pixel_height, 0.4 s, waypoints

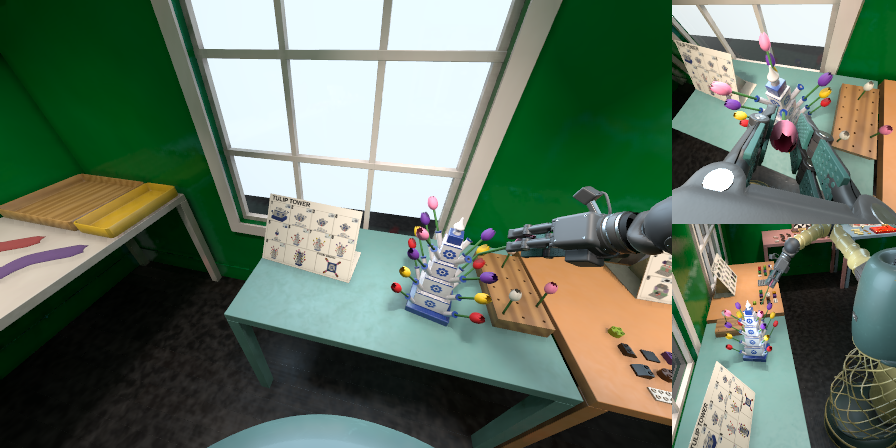R 409 346 379, -17 73 66, 94 33 -12, 27. Base. Camera 793, 0 61 79, 100 0 0

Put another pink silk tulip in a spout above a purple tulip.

R516245433500500500497 B500500500
